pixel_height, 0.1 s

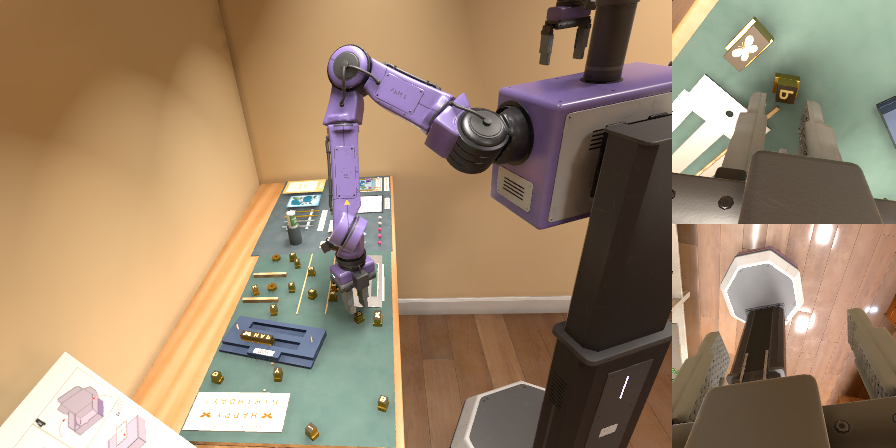R 580 230 1166, 0 100 0, 96 0 27, 94. L -26 668 757, 0 100 1, -87 0 -49, 28. Base. Camera 729, -6 50 86, 99 11 0

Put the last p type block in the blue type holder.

R561056498 L355305057
